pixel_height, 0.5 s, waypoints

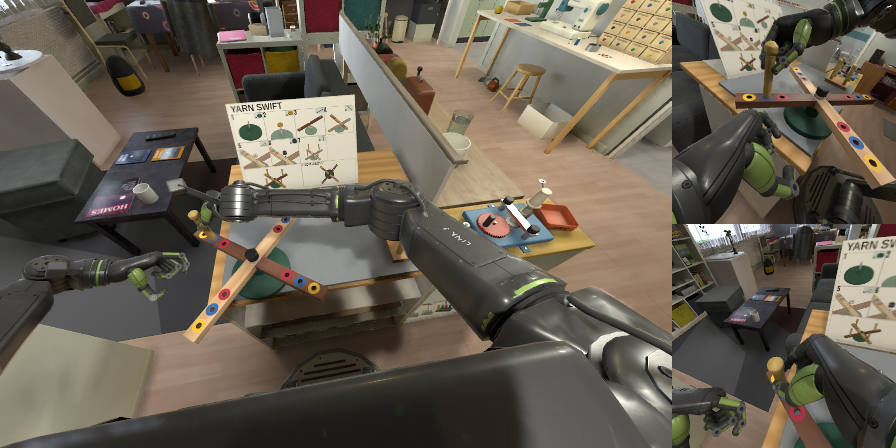R -346 464 353, -64 74 -20, -24 5 97, 4, tips 16 33 124, 16 59 124, 7 45 62, -10 43 56, -22 42 51. L -400 548 222, 70 64 -32, -42 0 -91, 29, tips 16 -16 107, 16 -77 107, 6 -43 74, -10 -40 66, -21 -39 59. Head -9 53. Camera 624, 0 80 60, 100 0 0

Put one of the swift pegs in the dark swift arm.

R201220168500500504507t500494501i499506501m500500500r500500500l500500500 L178282077500500500501t500500500i500500500m500500500r500501500l500500500
